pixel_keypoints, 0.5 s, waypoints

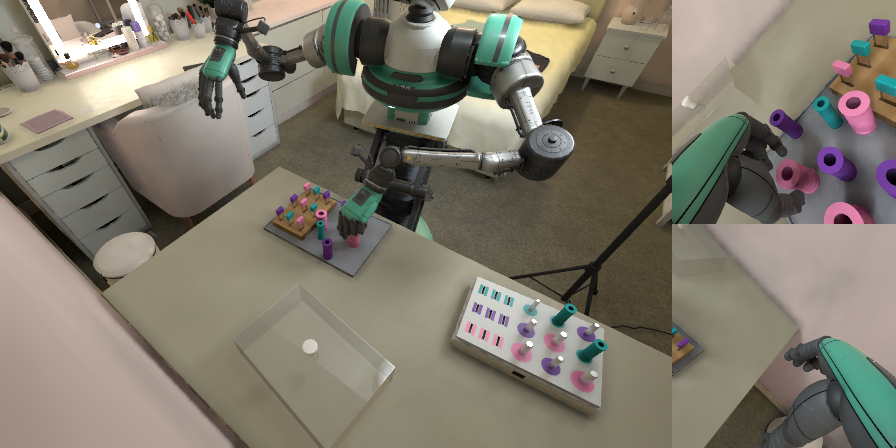R -284 -323 879, 2 69 73, -42 67 -62, 96, tips 15 -12 123, 21 106 124, 4 106 125, -13 107 122, -28 104 102. L 46 16 881, 3 68 73, 76 -49 43, 28, tips 15 -17 124, 15 -76 125, 7 -44 74, -10 -40 66, -21 -39 60. Base. Camera 719, -2 -69 -73

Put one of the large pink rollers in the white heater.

R382250500 L517458500521502498511513502t500494500i500507500m500500500r500500500l500500499 B500500500
